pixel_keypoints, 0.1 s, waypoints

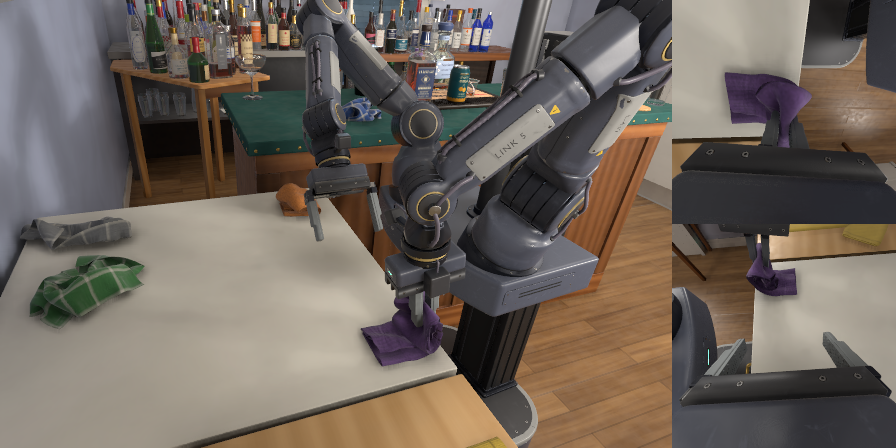R 25 10 825, 22 96 -17, -93 15 -34, 110. L 140 147 698, 9 84 53, 94 -24 23, 12. Base. Camera 1301, 4 -87 -49

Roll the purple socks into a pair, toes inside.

R498418500542499501480514499 L576547490591628492575638496 B500500500
